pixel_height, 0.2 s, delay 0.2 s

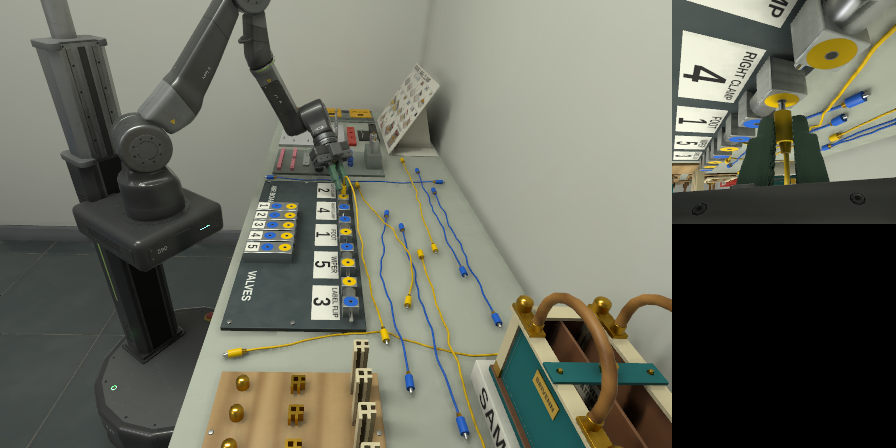R 37 503 1015, 37 71 -60, 86 -1 51, 13. Camera 570, 2 53 85, 100 -4 0

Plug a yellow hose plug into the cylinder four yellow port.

R341188055500500500488
